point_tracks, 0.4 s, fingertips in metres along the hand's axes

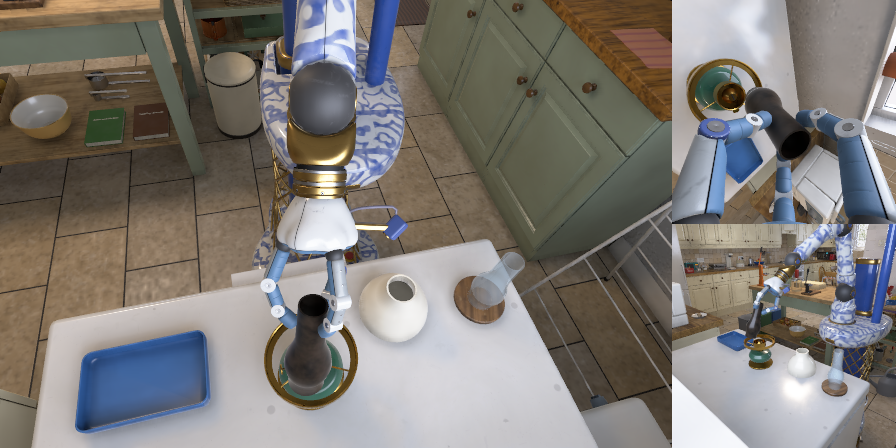R -26 112 474, -5 98 21, -47 17 -87, 34, tips 0 -24 145, 21 11 145, -23 13 146. Base. Camera 729, 6 -55 -83
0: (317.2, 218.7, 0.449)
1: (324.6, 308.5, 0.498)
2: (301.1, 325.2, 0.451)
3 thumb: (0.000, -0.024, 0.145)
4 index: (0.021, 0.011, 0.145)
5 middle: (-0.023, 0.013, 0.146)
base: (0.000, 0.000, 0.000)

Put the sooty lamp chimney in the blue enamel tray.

0: (315.6, 216.7, 0.443)
1: (320.2, 309.7, 0.486)
2: (302.8, 321.9, 0.452)
3 thumb: (0.000, -0.021, 0.144)
4 index: (0.015, 0.011, 0.143)
5 middle: (-0.016, 0.009, 0.143)
